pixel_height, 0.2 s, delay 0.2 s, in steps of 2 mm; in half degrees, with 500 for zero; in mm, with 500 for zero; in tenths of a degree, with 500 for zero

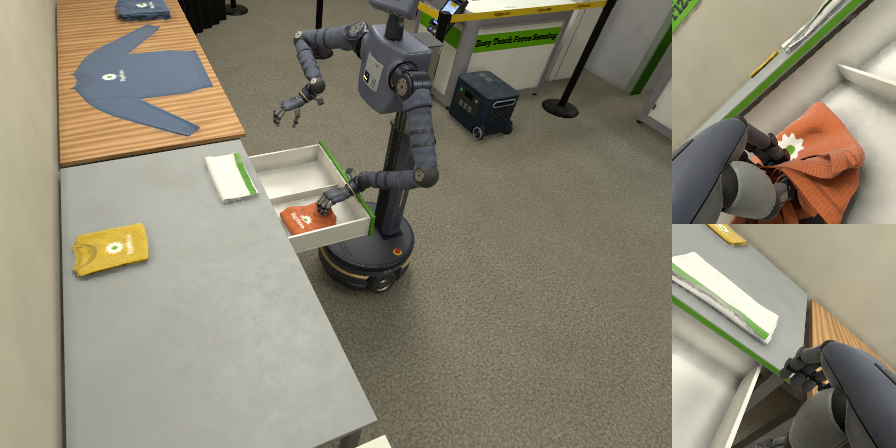R -137 1109 1777, -23 97 -10, -89 -25 -39, 65, tips 15 7 125, 21 87 125, 4 87 125, -13 87 122, -28 89 109. L 53 1303 1427, -38 90 -21, 83 43 34, 4, tips 16 -44 122, 21 -61 125, 5 -65 124, -13 -60 122, -27 -62 109. Base. Camera 2026, 6 69 72, 100 -8 0

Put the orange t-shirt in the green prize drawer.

R285123459500500500501t500500500i500500500m500499500r500500500l500499500 L322207359505500497496t501493497i499508497m500501500r500500500l500500500 B500500500
